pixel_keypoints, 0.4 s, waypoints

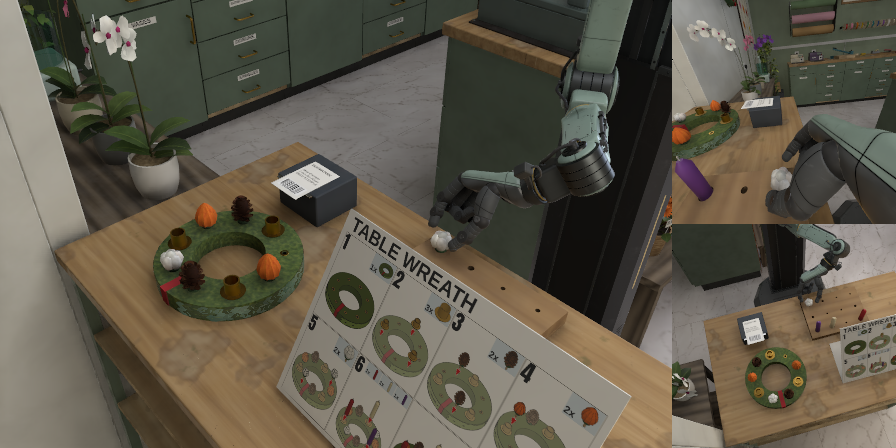R 197 11 1187, -59 76 28, -38 -57 73, 32, tips 20 21 148, 20 92 150, 8 52 89, -13 48 80. Camera 810, -1 -79 -61

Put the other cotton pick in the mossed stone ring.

R651441509615533507600505510t500500500i500500500m500500500r500500500
